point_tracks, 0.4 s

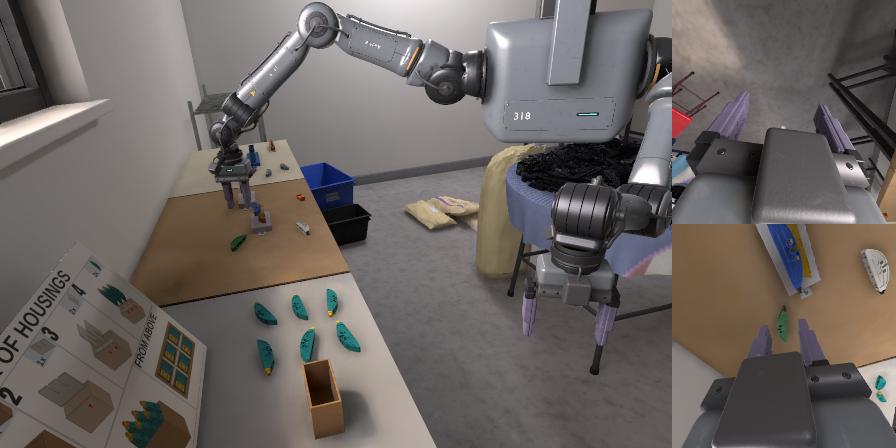R -280 -60 1209, 9 91 41, 99 -5 -11, 40. L 364 169 666, 9 91 41, -95 -5 31, 94. Base. Camera 532, -8 -91 -41
0: (230.6, 162.2, 1.160)
1: (228.4, 202.7, 1.212)
2: (248.5, 201.7, 1.206)
10: (573.6, 263.5, 0.617)
11: (523.5, 324.0, 0.684)
12: (603.3, 333.5, 0.649)
base: (0.000, 0.000, 0.000)

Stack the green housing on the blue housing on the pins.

0: (224.9, 187.1, 1.141)
1: (223.3, 226.6, 1.196)
2: (242.5, 227.0, 1.183)
10: (573.7, 263.5, 0.617)
11: (523.5, 323.8, 0.685)
12: (603.2, 333.4, 0.649)
